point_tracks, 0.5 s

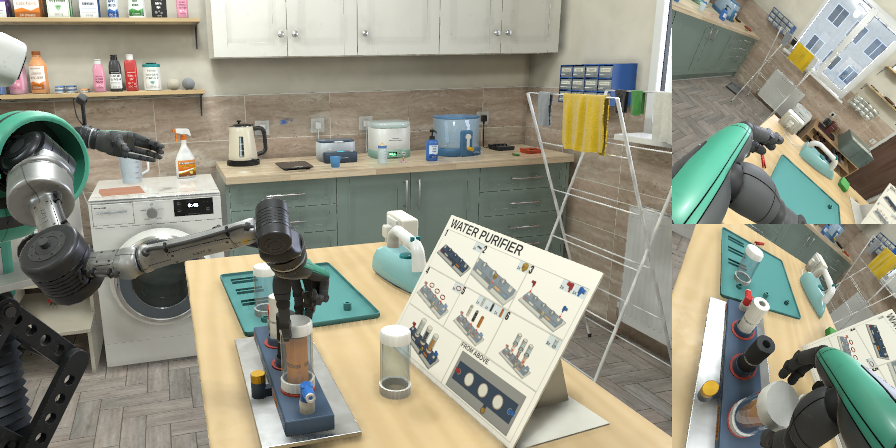R -67 164 1032, 3 97 25, 29 -25 92, 63, tips 15 8 124, 23 86 125, 6 86 126, -10 40 66, -21 38 59. L -526 -206 1693, 80 38 -47, -55 14 -82, 96, tips 15 12 123, 21 -106 124, 4 -106 125, -13 -107 122, -28 -104 102. Base. Camera 570, -2 -97 -24
0: (291.1, 252.6, 1.001)
1: (285.4, 331.8, 0.994)
2: (303.0, 311.9, 1.070)
3: (0.015, 0.008, 0.124)
4: (0.023, 0.086, 0.125)
5: (0.006, 0.086, 0.126)
6: (-0.010, 0.040, 0.066)
7: (-0.021, 0.038, 0.059)
10: (114.6, 133.6, 1.749)
11: (124.8, 148.3, 1.646)
12: (159.0, 146.7, 1.741)
13: (0.015, 0.012, 0.123)
14: (0.021, -0.106, 0.124)
15: (0.004, -0.106, 0.125)
16: (-0.013, -0.107, 0.122)
17: (-0.028, -0.104, 0.102)
base: (0.000, 0.000, 0.000)

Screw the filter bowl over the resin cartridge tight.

0: (290.6, 252.7, 1.000)
1: (306.7, 328.3, 1.003)
2: (281.4, 315.4, 1.057)
3: (0.015, 0.013, 0.124)
4: (0.023, 0.079, 0.125)
5: (0.006, 0.079, 0.126)
7: (-0.021, 0.039, 0.059)
10: (114.6, 133.6, 1.750)
11: (124.8, 148.3, 1.646)
12: (159.0, 146.7, 1.741)
